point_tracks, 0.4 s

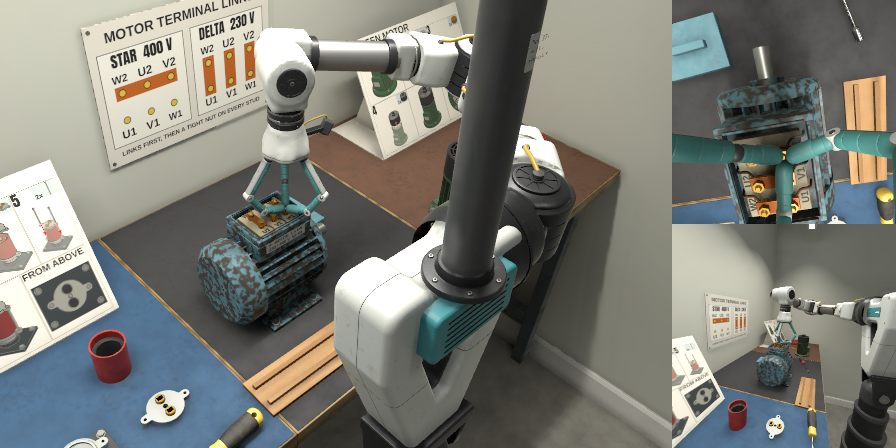R -92 -10 1182, -5 76 65, 8 65 -76, 4, tips 0 -8 166, 7 5 167, -7 4 167. Base. Camera 947, 5 -76 -65
0: (284.6, 163.2, 1.104)
1: (284.3, 213.4, 1.191)
2: (284.6, 221.8, 1.173)
3: (0.000, -0.008, 0.166)
4: (0.007, 0.005, 0.167)
5: (-0.007, 0.004, 0.167)
base: (0.000, 0.000, 0.000)

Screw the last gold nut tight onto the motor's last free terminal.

0: (284.6, 163.2, 1.105)
1: (284.2, 212.3, 1.193)
2: (284.6, 223.0, 1.171)
3: (0.000, -0.011, 0.166)
4: (0.010, 0.006, 0.167)
5: (-0.011, 0.006, 0.167)
